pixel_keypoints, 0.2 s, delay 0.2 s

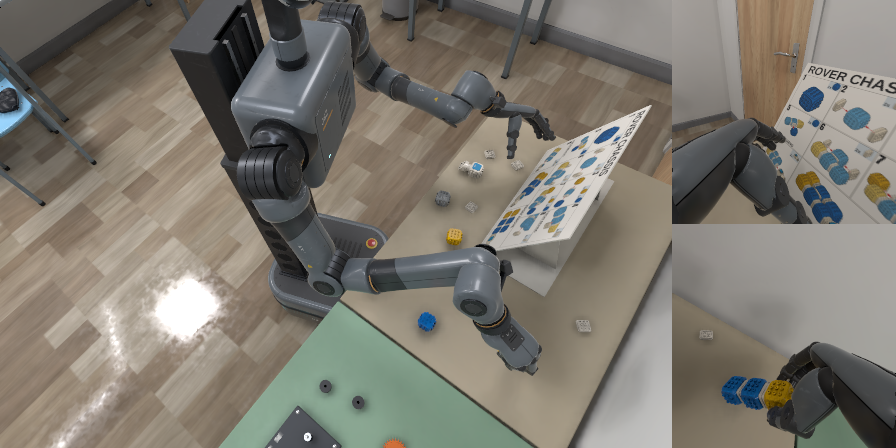R 356 256 831, 16 45 88, 68 60 -43, 33, tips 18 21 123, 26 70 125, 6 70 125, -14 42 56. L 504 -206 1059, 38 87 31, -89 44 -13, 96, tips 17 13 122, 29 -106 123, 6 -107 125, -18 -107 121. Base. Camera 1003, -11 -49 -86

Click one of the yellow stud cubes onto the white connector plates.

R639685567647665549659686556t504533489i499483495m500485495r500500500 L680314500673394500709367500t500500500r500500500 B500500500
